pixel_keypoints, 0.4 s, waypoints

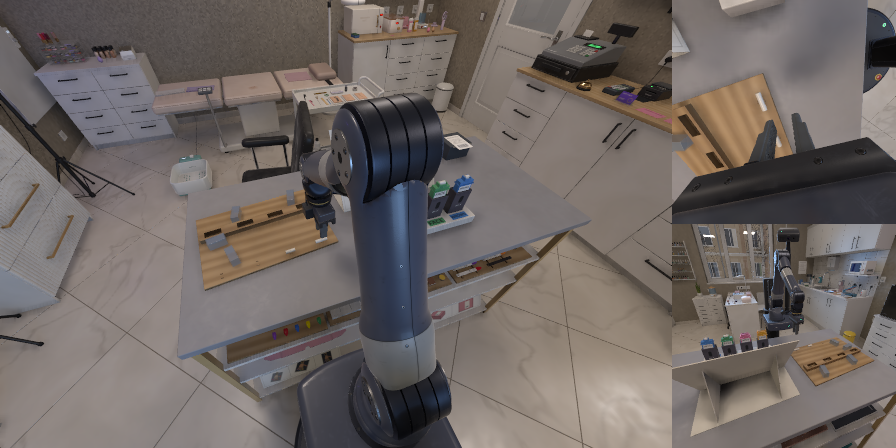R -43 17 754, 0 67 74, 40 68 -61, 25. Base. Head -18 48. Camera 1575, 0 -67 -74

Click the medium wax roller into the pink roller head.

R447481558451514550455529552
